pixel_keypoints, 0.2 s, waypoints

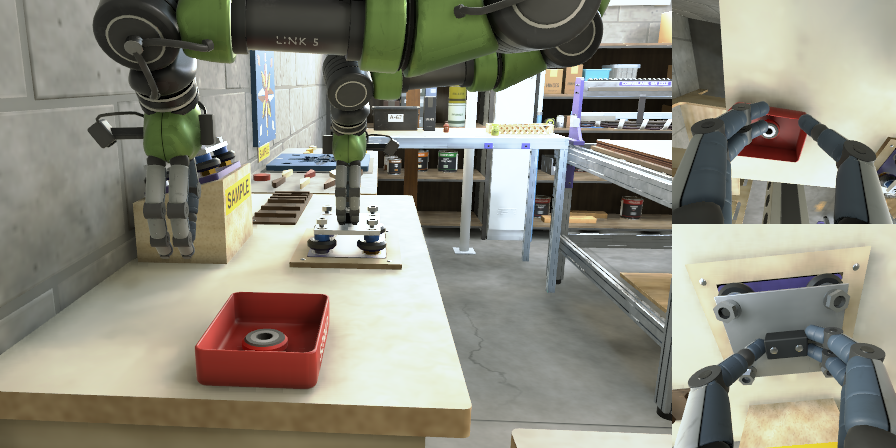R 23 -22 1016, 0 98 21, -7 21 -98, 41, tips 0 -27 144, 12 31 146, -12 31 147. L -169 14 634, 0 97 24, 0 -24 97, 32, tips 0 25 145, 12 -25 146, -12 -25 147. Base. Camera 291, 0 -97 -24

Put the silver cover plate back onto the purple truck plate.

R512366497513464500511474493t500496500i500504500m500504500 L338353500t500500500i500500500m500500500 B500500500
